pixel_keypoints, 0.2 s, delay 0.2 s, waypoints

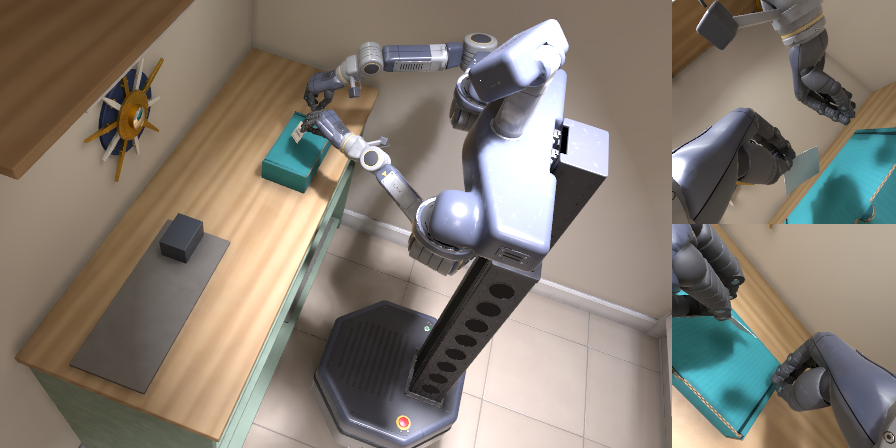R -58 -342 1662, -19 54 82, -98 -19 -10, 0, tips 13 43 122, 23 50 126, 4 52 125, -12 51 122, -28 53 110. L -70 -268 1563, -73 2 69, 27 92 27, 0, tips 13 -44 123, 21 -51 125, 4 -52 125, -12 -47 122, -27 -49 109. Base. Camera 1234, 14 -60 -78

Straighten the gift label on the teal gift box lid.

R486281500483328500476325500t501502499i499499499m500499500r500500500l500500500 L501348493473358497472348498t503494498i500504499m500503498r500499500l500499500 B500500500
